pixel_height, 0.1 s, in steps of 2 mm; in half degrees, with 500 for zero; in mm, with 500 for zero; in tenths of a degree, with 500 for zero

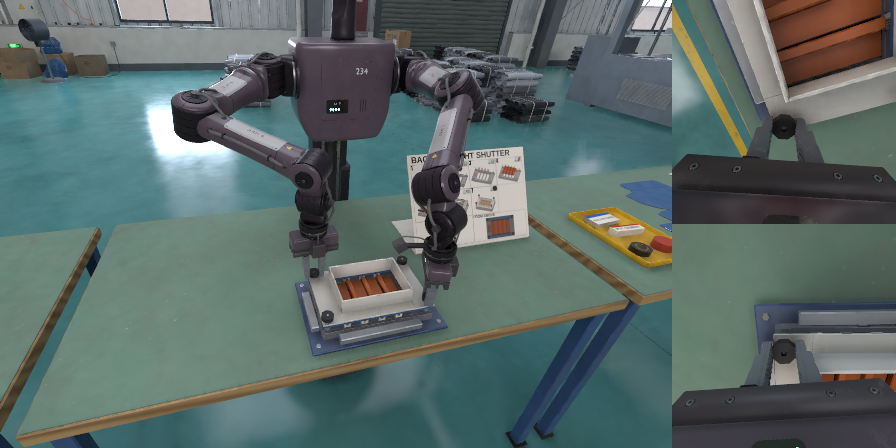R -39 576 673, 0 100 0, 94 0 33, 26. L 234 575 594, 0 100 0, 12 0 99, 26. Base. Camera 1449, 2 54 84, 100 -3 0

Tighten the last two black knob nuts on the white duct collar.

R313271437501519499474 L427295437500519500474 B500500500
